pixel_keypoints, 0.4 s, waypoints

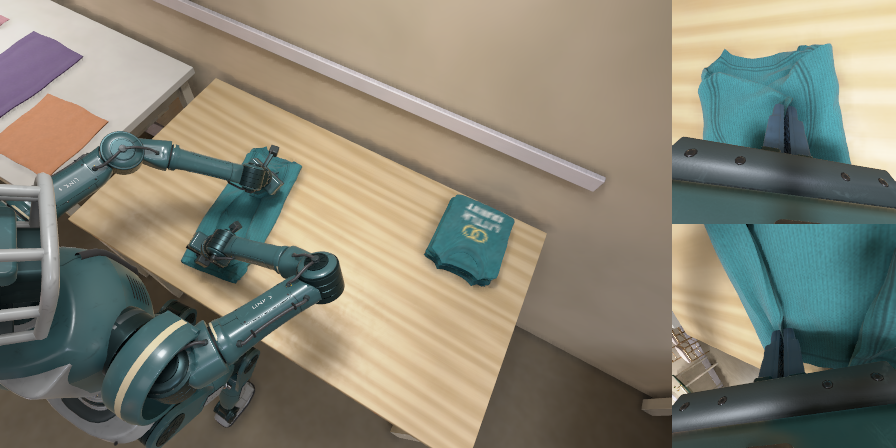R -388 87 1093, -54 18 83, 75 55 37, 3. L -203 -153 1211, 10 -13 99, 72 69 2, 3. Base. Camera 1844, 3 -46 -89

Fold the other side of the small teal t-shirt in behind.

R380538500363541498373549501 L428431501443435501435424500
